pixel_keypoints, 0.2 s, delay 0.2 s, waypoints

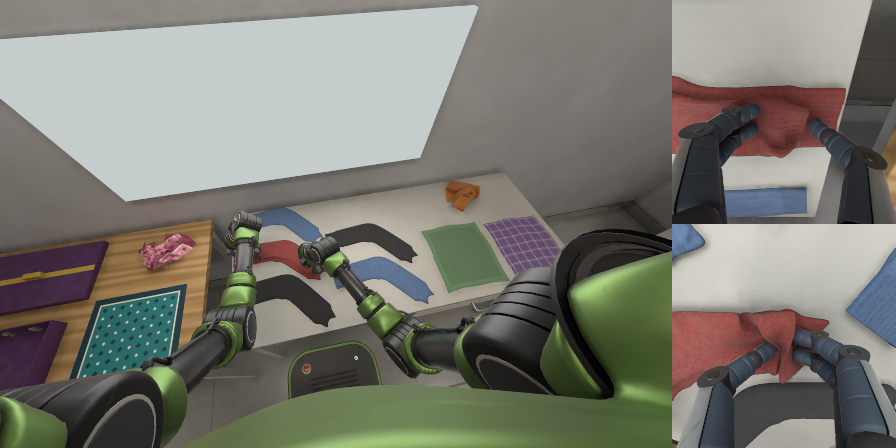R -95 173 936, 0 54 84, 84 46 -29, 17, tips 0 -17 143, 12 17 145, -12 17 145. L -366 130 963, 0 54 84, -99 11 -7, 54, tips 0 35 145, 12 -34 146, -12 -36 146. Base. Head -11 57. Camera 1700, 0 -54 -84

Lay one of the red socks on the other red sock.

R473542492471557495480566491t500497502i500500500m500502502 L400524491400546493420543493t500501500i500496501m500503500 B499500500
